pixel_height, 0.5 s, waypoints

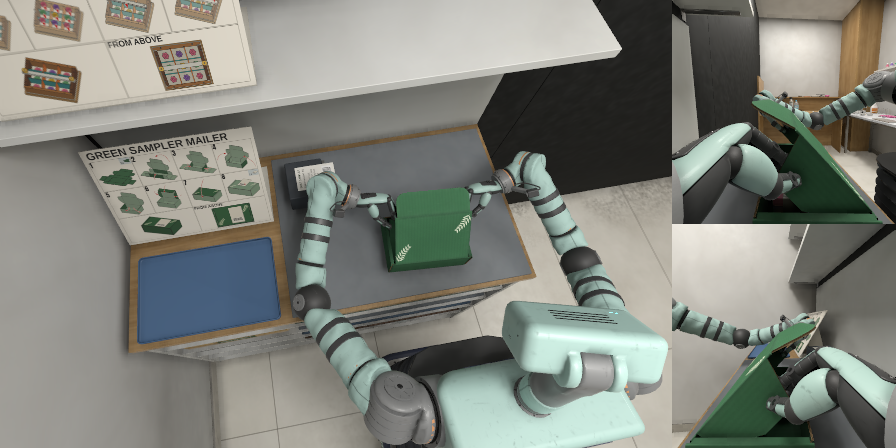R 341 932 406, -39 60 -70, -92 -30 26, 0, tips 14 30 104, 20 43 106, 4 42 104. L 147 932 384, 54 60 -59, -84 30 -45, 0, tips 13 -30 104, 17 -43 106, 4 -41 105. Base. Camera 1060, 0 93 38, 100 0 0

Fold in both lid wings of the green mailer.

R464215129500500501504t500497500i500503500m500503500 L391222128501500500500t505483493i499513495m499507496 B500500500
